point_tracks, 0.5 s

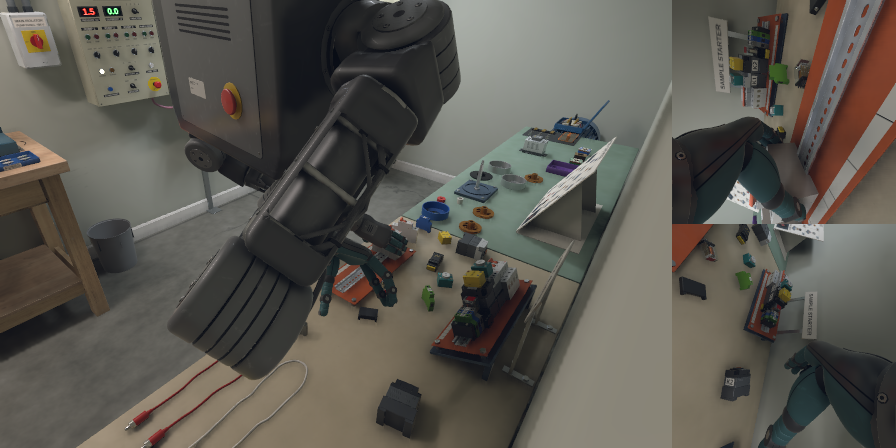R 35 142 686, 15 97 -21, 96 -9 27, 96, tips 15 -12 123, 21 106 124, 4 106 125, -13 107 122. L 150 64 1148, 46 31 83, -77 -33 55, 77, tips 15 0 125, 21 -92 125, 4 -93 125, -13 -93 122. Base. Camera 687, 2 -86 -51
0: (344.3, 237.1, 0.711)
1: (323.0, 308.2, 0.670)
2: (385.2, 298.7, 0.701)
3: (0.015, -0.012, 0.123)
4: (0.021, 0.106, 0.124)
5: (0.004, 0.106, 0.125)
6: (-0.013, 0.107, 0.122)
10: (370.3, 233.0, 1.049)
11: (372.4, 239.0, 1.175)
12: (400.0, 250.7, 1.122)
13: (0.015, 0.000, 0.125)
14: (0.021, -0.092, 0.125)
15: (0.004, -0.093, 0.125)
16: (-0.013, -0.093, 0.122)
base: (0.000, 0.000, 0.000)

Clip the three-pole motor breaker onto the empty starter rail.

0: (344.5, 237.0, 0.711)
1: (323.2, 308.1, 0.670)
2: (385.4, 298.5, 0.701)
10: (371.0, 232.0, 1.046)
11: (375.2, 238.8, 1.168)
12: (397.8, 248.4, 1.125)
13: (0.017, -0.001, 0.125)
15: (0.004, -0.092, 0.125)
16: (-0.012, -0.093, 0.122)
